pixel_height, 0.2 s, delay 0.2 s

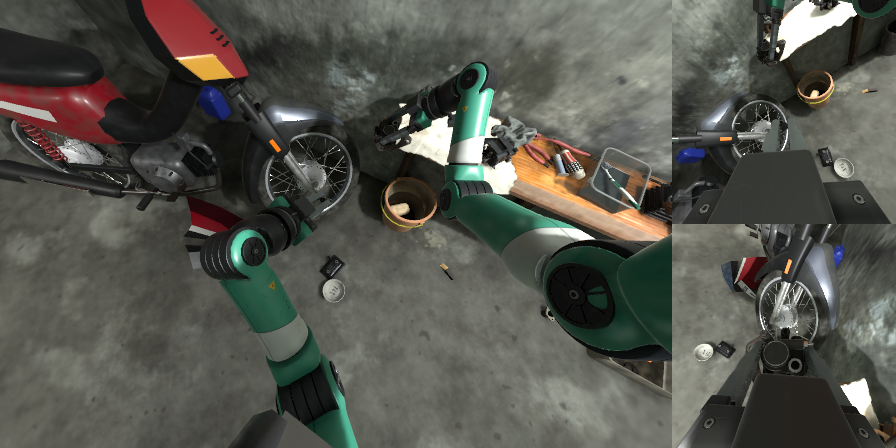R 149 511 493, -57 79 25, 23 -14 96, 61. L -31 436 224, 39 66 65, 64 31 -70, 11. Base. Camera 578, 0 93 36, 100 0 0

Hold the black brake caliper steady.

R362149057511486496490 L321199142500500500490 B500500500
